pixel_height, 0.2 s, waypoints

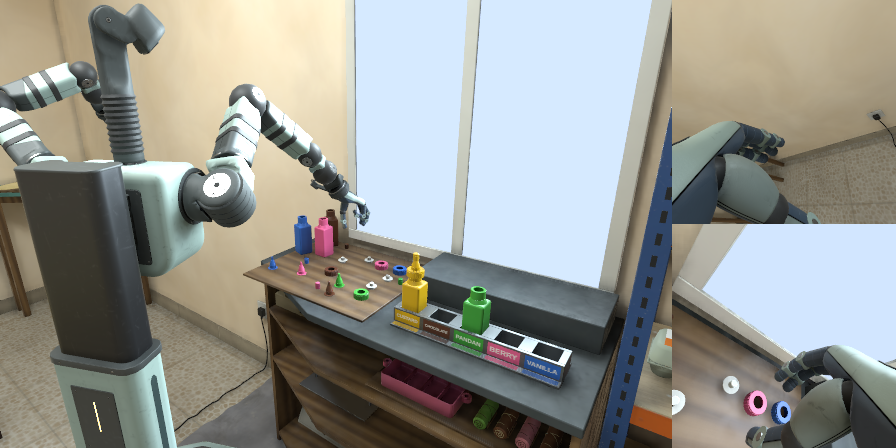R 45 434 1295, 2 100 -1, 89 -1 46, 48, tips 13 9 105, 20 70 106, 5 69 106, -9 34 55. L -665 199 1395, 0 100 0, -9 0 -100, 81, tips 13 10 103, 18 -89 104, 3 -89 105, -11 -90 102. Base. Camera 593, -1 32 95, 100 2 0

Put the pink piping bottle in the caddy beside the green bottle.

R341219158500488500501t500500500i500500500m500500500r500500500 L127147394 B500500500
